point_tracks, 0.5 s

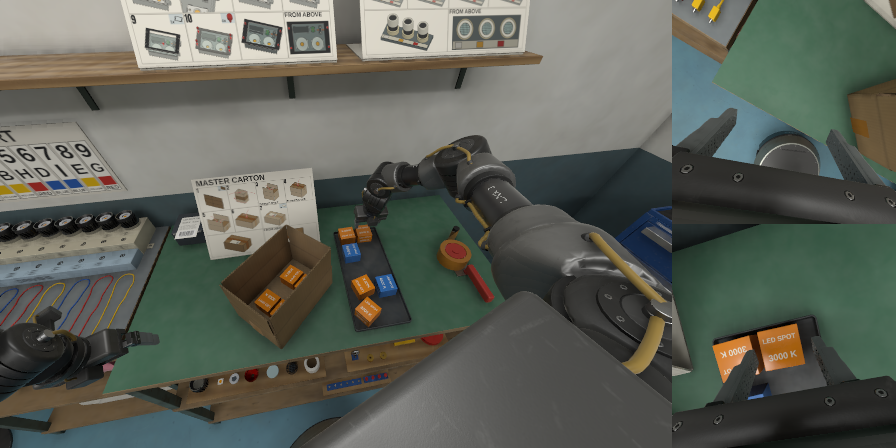R 117 0 953, -5 42 91, 99 -11 11, 66. L -447 274 514, -6 44 90, 88 -40 25, 110. Base. Head -29 45. Camera 760, 0 -70 -71
0: (371.0, 208.5, 0.844)
1: (354.3, 224.3, 0.948)
2: (375.9, 221.9, 0.958)
10: (69.6, 356.7, 0.406)
11: (154.8, 337.6, 0.531)
12: (86.4, 370.6, 0.498)
base: (0.000, 0.000, 0.000)
head: (-0.510, 0.790)

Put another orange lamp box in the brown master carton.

0: (374.4, 205.8, 0.851)
1: (357.1, 229.6, 0.932)
2: (370.8, 216.4, 0.975)
10: (69.6, 356.5, 0.407)
11: (154.8, 337.6, 0.531)
12: (86.4, 370.5, 0.498)
